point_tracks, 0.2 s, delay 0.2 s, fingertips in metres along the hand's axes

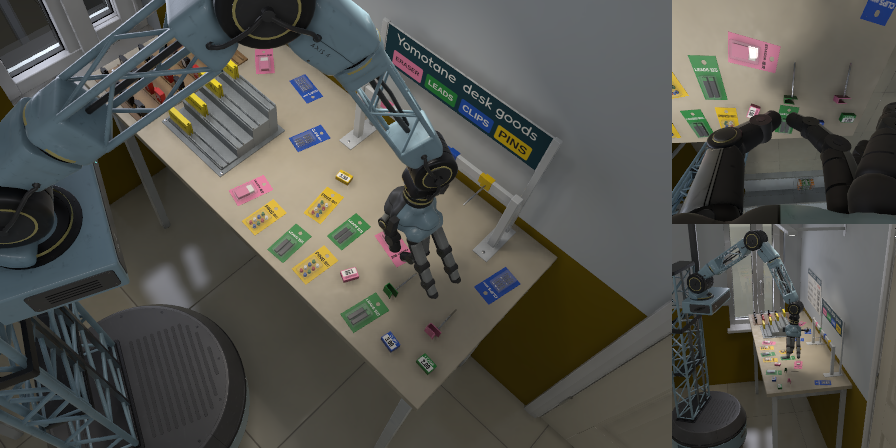R 139 54 1250, -9 60 79, 66 63 -40, 5, tips 0 -16 176, 30 125 157, 0 13 178, -30 118 163. Base. Camera 2087, 4 -50 -86
0: (410.9, 214.0, 1.155)
1: (395.9, 244.6, 1.255)
2: (404.3, 252.3, 1.245)
3 thumb: (0.000, -0.016, 0.176)
4 index: (0.030, 0.125, 0.157)
5 middle: (0.000, 0.013, 0.178)
6 ring: (-0.030, 0.118, 0.163)
base: (0.000, 0.000, 0.000)

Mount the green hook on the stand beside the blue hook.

0: (415.7, 227.6, 1.206)
1: (386.9, 259.2, 1.292)
2: (405.9, 273.3, 1.276)
3 thumb: (0.000, -0.029, 0.176)
4 index: (0.030, 0.125, 0.156)
5 middle: (0.000, 0.027, 0.178)
6 ring: (-0.030, 0.125, 0.157)
